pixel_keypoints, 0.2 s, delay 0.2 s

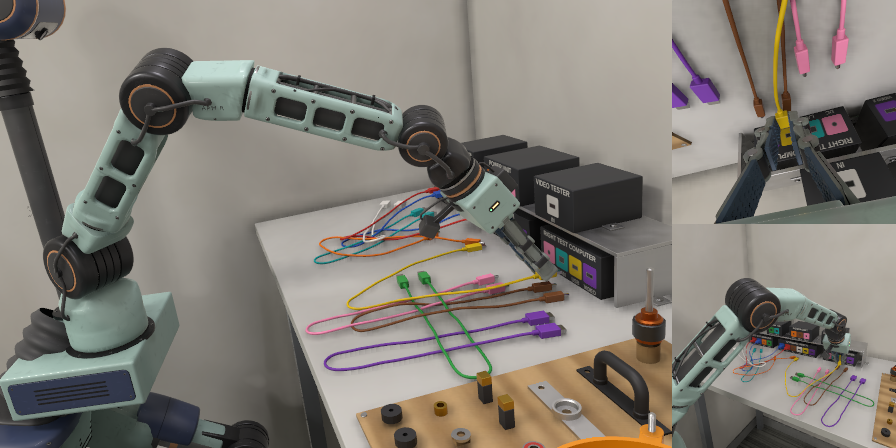R 306 60 937, 68 64 36, -23 -28 93, 15. Base. Camera 444, -14 -94 -32

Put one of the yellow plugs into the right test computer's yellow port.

R674476507722556514715549499
